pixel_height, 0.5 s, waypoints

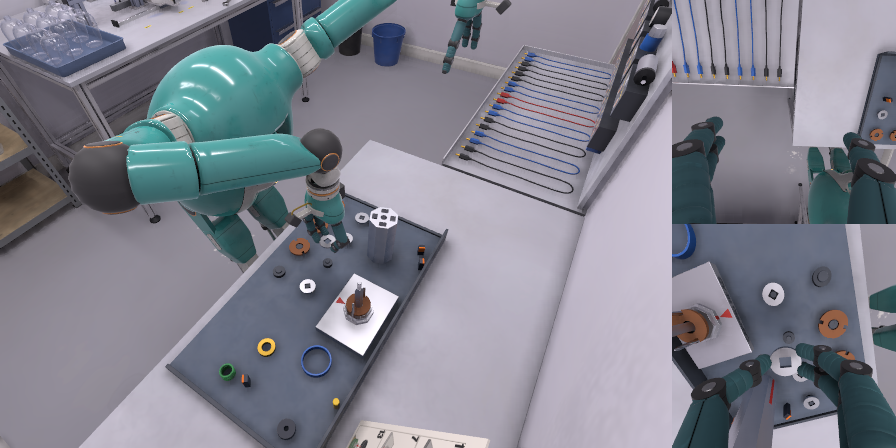R -32 621 494, 1 100 0, -66 1 75, 26, tips 0 -22 145, 12 21 147, -12 21 146. L 286 427 906, 0 100 0, -55 0 -83, 126, tips 0 75 145, 12 -74 147, -12 -74 147. Base. Camera 728, -2 76 65, 100 2 0

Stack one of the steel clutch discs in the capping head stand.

R343248169499478500485t500513496i500490497m500489496 L458053301 B500500500
